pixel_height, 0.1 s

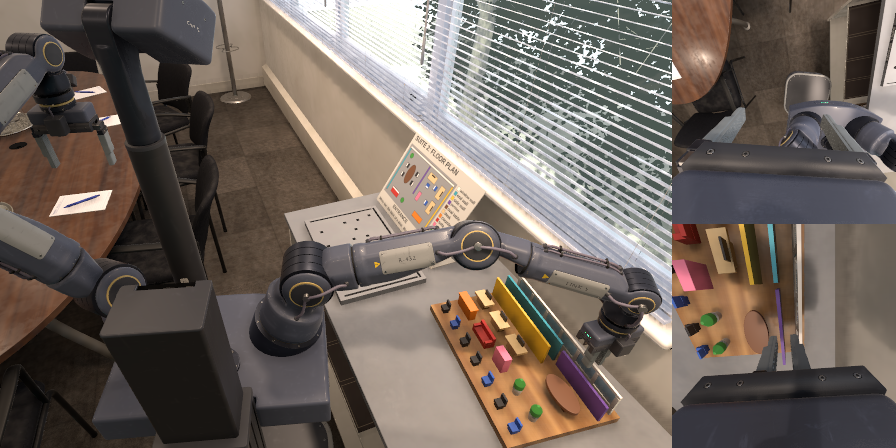R 557 825 549, 0 100 0, 97 0 24, 18. L -557 444 803, 0 100 0, 100 0 8, 110. Base. Camera 958, -1 62 79, 100 2 0

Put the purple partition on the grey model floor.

R591364123500501500500 L082159514500500500500
